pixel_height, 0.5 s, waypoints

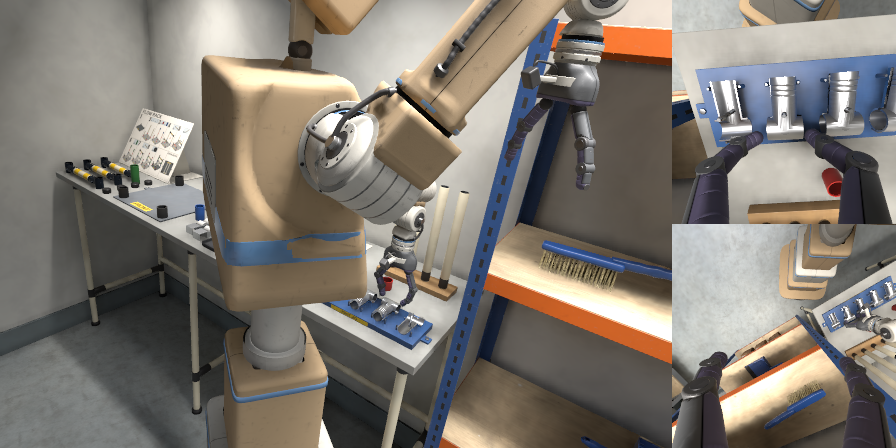R 338 138 641, 0 100 0, -34 0 94, 126, tips 0 -74 146, 0 74 147. L 218 605 973, 0 100 0, -78 0 62, 48, tips 0 33 146, 0 -32 147. Base. Camera 670, 4 39 92, 99 -10 0

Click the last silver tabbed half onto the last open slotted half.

R543164532 L384277101500501500492t500496500i500505500
